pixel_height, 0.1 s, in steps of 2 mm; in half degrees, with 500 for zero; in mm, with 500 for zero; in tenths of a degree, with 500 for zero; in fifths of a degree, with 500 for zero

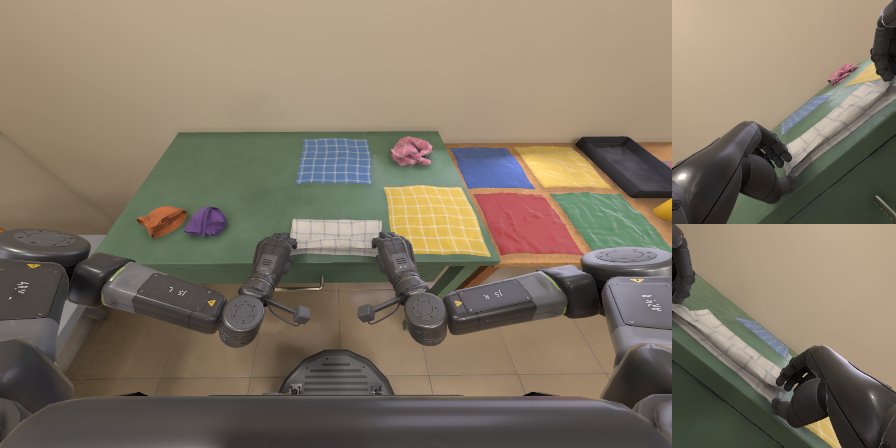R 109 528 308, -10 81 58, -14 -59 80, 16, tips 15 31 124, 21 62 126, 4 63 125, -13 63 121, -28 65 109. L -117 527 306, 10 81 58, -14 59 -79, 16, tips 15 -31 124, 21 -63 125, 4 -62 125, -13 -63 121, -27 -65 109. Base. Head 0 52. Camera 1414, 0 80 60, 100 0 0

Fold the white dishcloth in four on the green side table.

R378251447498500500501t500499501i500500500m500501500r500500500l500500500 L288251447498500500499t500500500i500500500m500500500r500500500l500500500 B500500500
